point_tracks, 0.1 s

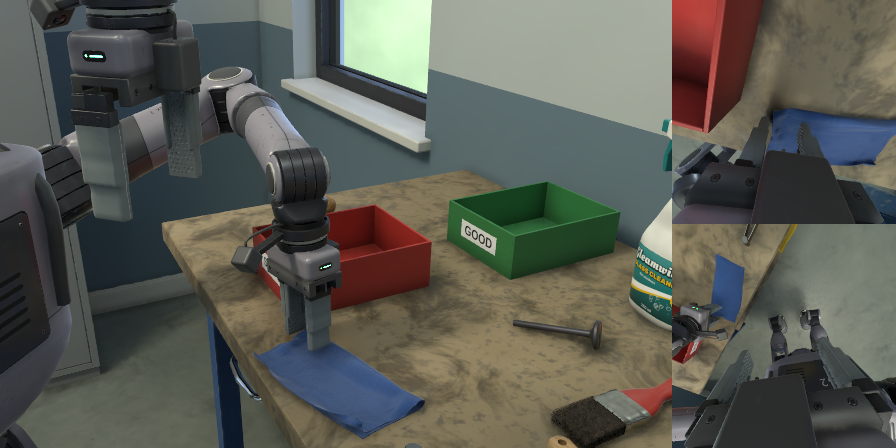R -150 -35 541, 0 92 39, -32 37 -87, 94. L -38 137 852, 3 93 37, 60 28 -75, 42. Camera 485, 0 -92 -39
0: (132.3, 28.1, 0.494)
1: (186.5, 160.1, 0.591)
2: (106.9, 204.9, 0.492)
10: (300.9, 243.6, 0.808)
11: (319.7, 339.3, 0.829)
12: (292.5, 320.3, 0.875)

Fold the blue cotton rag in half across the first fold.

0: (132.2, 28.2, 0.494)
1: (186.4, 160.2, 0.591)
2: (106.8, 204.9, 0.492)
10: (298.8, 251.5, 0.818)
11: (313.8, 343.3, 0.844)
12: (294.0, 329.1, 0.879)
